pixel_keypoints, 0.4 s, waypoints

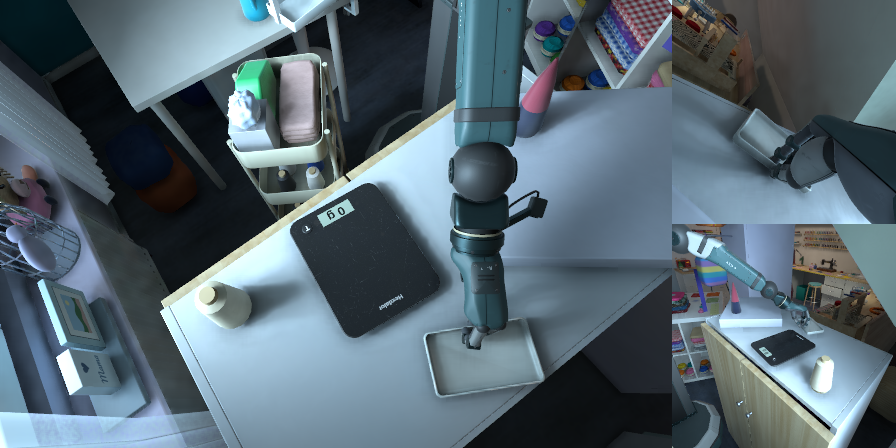R 202 148 596, 6 59 80, -3 81 -59, 0, tips 16 39 124, 25 50 125, 3 54 125. Camera 1760, -12 -38 -92

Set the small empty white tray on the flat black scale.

R660566404635623421637643419t503523490i494485493m501494496
